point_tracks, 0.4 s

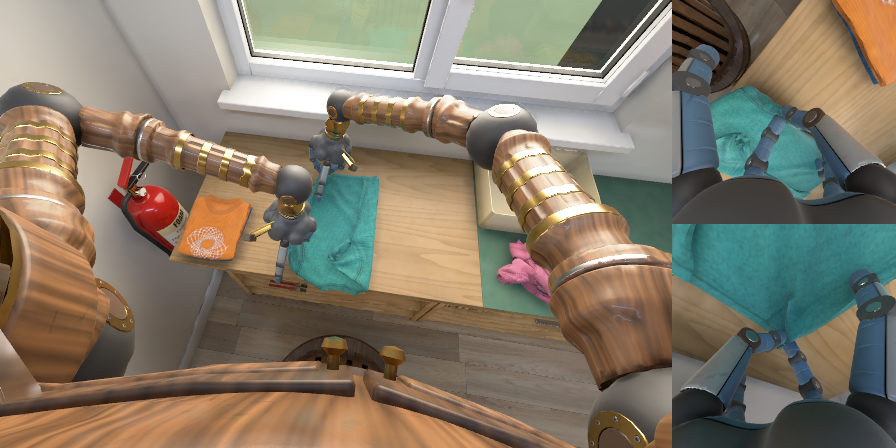R -39 -187 1037, -19 43 88, -97 -23 -10, 0, tips 0 -9 178, 116 0 177, 0 10 181, -116 0 177. L -135 45 861, -17 44 88, -97 -22 -7, 0, tips 0 9 181, 116 0 177, 0 -10 180, -115 0 177. Base. Camera 1710, 0 -47 -88
0: (329.8, 146.0, 0.932)
1: (326.4, 169.6, 1.038)
2: (320.8, 168.2, 1.036)
3: (0.000, -0.009, 0.178)
4: (0.116, 0.000, 0.177)
5: (0.000, 0.010, 0.181)
6: (-0.116, 0.000, 0.177)
10: (289.2, 219.9, 0.755)
11: (284.4, 237.9, 0.860)
12: (291.2, 239.4, 0.862)
13: (0.000, 0.009, 0.181)
14: (0.116, 0.000, 0.177)
15: (0.000, -0.010, 0.180)
16: (-0.115, 0.000, 0.177)
base: (0.000, 0.000, 0.000)

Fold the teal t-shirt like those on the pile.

0: (338.2, 145.6, 0.925)
1: (329.9, 168.5, 1.030)
2: (324.4, 166.7, 1.026)
3: (0.000, 0.015, 0.160)
5: (0.000, -0.030, 0.148)
6: (-0.115, 0.000, 0.177)
10: (309.7, 218.2, 0.733)
11: (297.8, 235.8, 0.835)
12: (304.8, 237.7, 0.838)
13: (0.000, -0.022, 0.159)
14: (0.116, 0.000, 0.176)
15: (0.000, 0.029, 0.150)
16: (-0.116, 0.000, 0.177)
